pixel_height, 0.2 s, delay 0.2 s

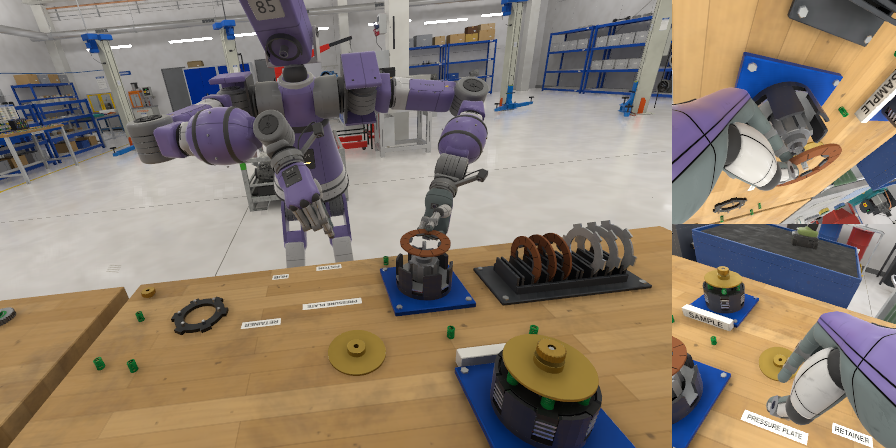R -39 271 581, 37 93 2, 7 0 -100, 9, tips 15 29 124, 15 64 126, 6 44 74, -10 40 66. L 171 324 636, -52 -13 -84, 10 -99 9, 0, tips 16 -39 124, 17 -54 126, 7 -45 63, -10 -43 55. Base. Camera 440, -4 41 91, 100 9 0

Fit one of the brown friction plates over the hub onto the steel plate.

R328227169500500500499t500500500i500501500m500500500r500500501 L428236102500500500500t500489497i502510496m500500501r500500500 B500500500
